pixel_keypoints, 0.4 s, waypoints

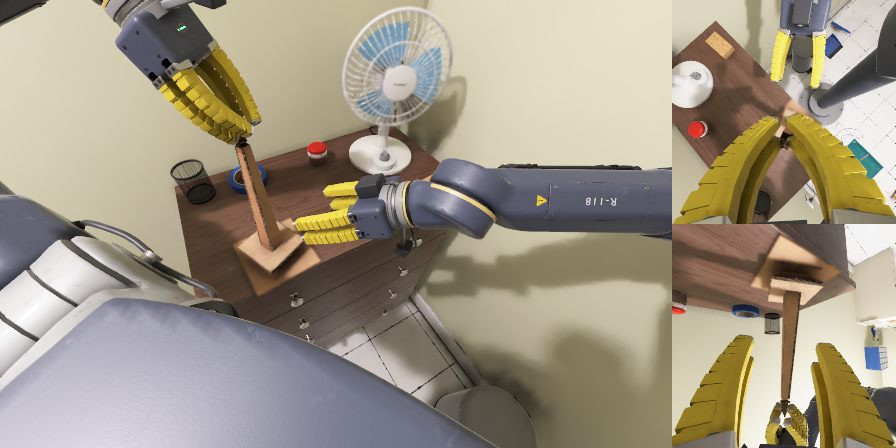R -33 -19 453, -78 4 62, -46 63 -63, 76. L -138 -142 381, 49 61 62, -17 77 -61, 7. Camera 528, 0 -62 -78

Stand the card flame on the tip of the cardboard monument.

R539474500492462496468507504 L343249521409373520415361512
